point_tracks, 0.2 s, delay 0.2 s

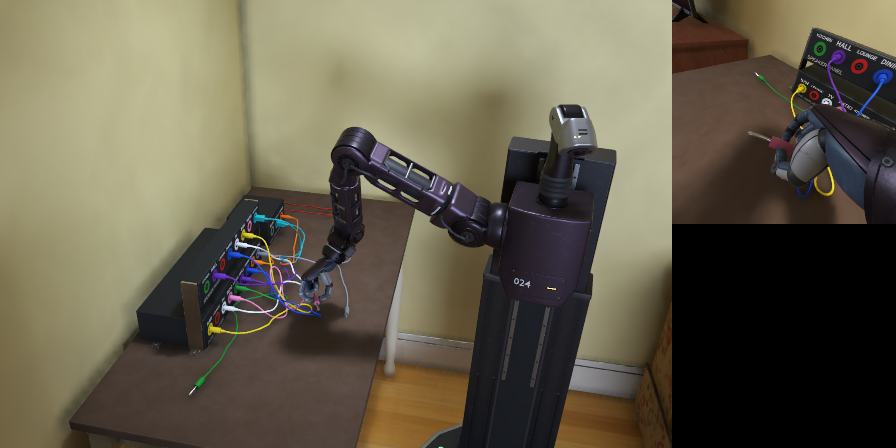R -50 198 1620, 7 100 6, -100 7 -6, 2, tips 15 29 90, 16 50 91, 5 38 53, -9 36 47, -18 35 43. Base. Camera 1054, 1 -88 -48
0: (311.8, 254.5, 1.612)
1: (319.6, 301.4, 1.620)
2: (310.7, 302.1, 1.619)
3: (0.015, 0.029, 0.090)
4: (0.016, 0.050, 0.091)
5: (0.005, 0.038, 0.053)
6: (-0.009, 0.036, 0.047)
7: (-0.018, 0.035, 0.043)
base: (0.000, 0.000, 0.000)

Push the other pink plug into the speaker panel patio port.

0: (311.4, 238.9, 1.639)
1: (313.4, 285.9, 1.643)
2: (305.9, 285.3, 1.648)
3: (0.016, 0.037, 0.086)
4: (0.017, 0.042, 0.087)
6: (-0.009, 0.036, 0.048)
7: (-0.018, 0.034, 0.044)
